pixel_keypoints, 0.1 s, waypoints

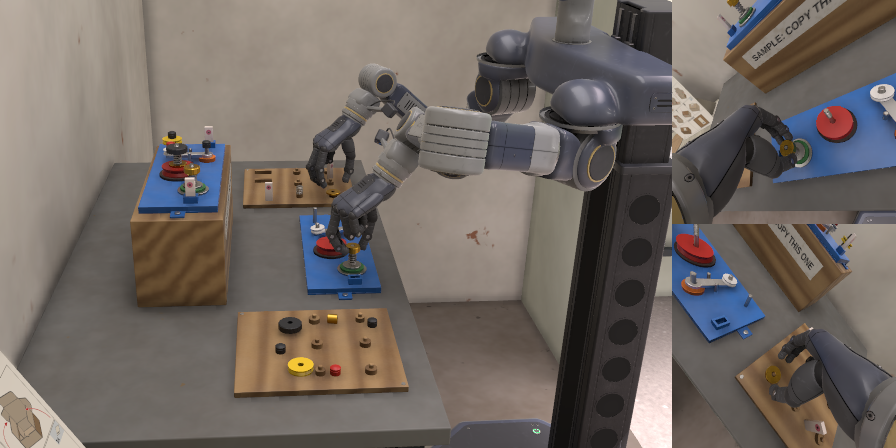R -5 -100 1857, -1 92 40, -89 18 -43, 44, tips 15 17 124, 23 75 125, 6 77 125, -10 40 66, -21 39 59. L 30 37 1515, -1 92 40, 94 -12 31, 21, tips 17 -28 124, 24 -63 126, 7 -64 125, -10 -43 56, -22 -42 51. Base. Camera 693, 2 -92 -40

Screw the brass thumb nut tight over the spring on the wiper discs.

R497354500507428499485435501t500503500i500498500m500498500r500500500l500500499 L517438499522529497508530503t499486496i499507498m500506497r500501500l501500500 B501499500
